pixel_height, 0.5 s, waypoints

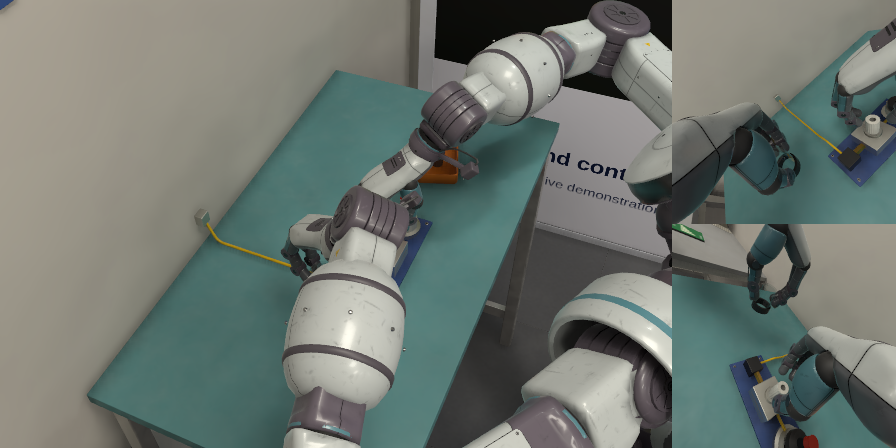R 39 1026 941, -1 100 0, -98 -1 -19, 36, tips 21 30 153, 30 86 154, 5 86 154. L -70 977 793, 0 100 0, 77 0 -64, 31, tips 21 -34 153, 30 -84 154, 5 -86 154. Camera 1133, -4 73 68, 100 5 0

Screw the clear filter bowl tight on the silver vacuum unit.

R411190144499500499499t500501500i500499500m500500500 L345252155499459500485t502471491i499516496m501511496
